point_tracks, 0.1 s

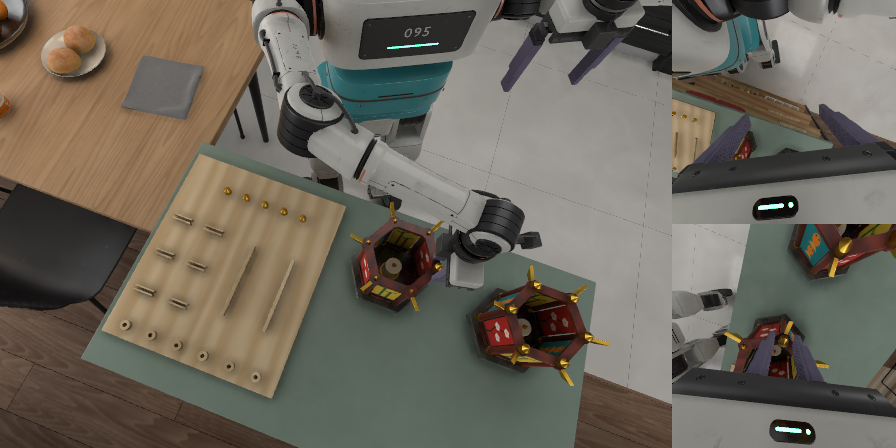R 209 87 783, -5 33 94, -15 93 -33, 34. L 392 -275 742, -5 33 94, 99 -13 10, 128. Base. Camera 1772, 5 -33 -94
0: (459.9, 250.9, 0.670)
1: (439.6, 253.5, 0.792)
2: (438.0, 279.4, 0.775)
10: (581.8, 27.7, 0.628)
11: (577.0, 74.7, 0.749)
12: (504.3, 82.1, 0.734)
base: (0.000, 0.000, 0.000)

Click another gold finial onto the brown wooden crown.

0: (461.1, 250.2, 0.665)
1: (440.4, 252.9, 0.788)
2: (438.8, 278.9, 0.770)
10: (581.8, 27.8, 0.628)
11: (577.0, 74.7, 0.749)
12: (504.3, 82.1, 0.734)
